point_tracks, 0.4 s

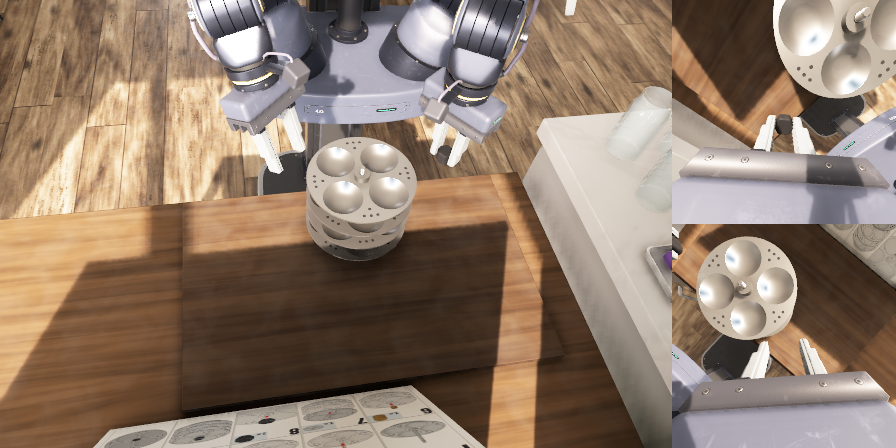R -74 -104 762, 25 71 66, -58 65 -49, 44. L 172 -113 808, -6 57 82, -72 -60 36, 24. Base. Camera 754, 6 -56 -82
0: (256.8, 79.5, 0.683)
1: (298.4, 139.7, 0.778)
2: (271.1, 165.2, 0.747)
10: (465.2, 90.7, 0.709)
11: (434.0, 143.0, 0.816)
12: (456.2, 158.3, 0.800)
base: (0.000, 0.000, 0.000)

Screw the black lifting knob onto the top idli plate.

0: (220.4, 71.9, 0.690)
1: (262.9, 139.8, 0.777)
2: (225.9, 158.1, 0.753)
10: (411.9, 78.6, 0.655)
11: (389.6, 136.9, 0.761)
12: (405.2, 151.8, 0.746)
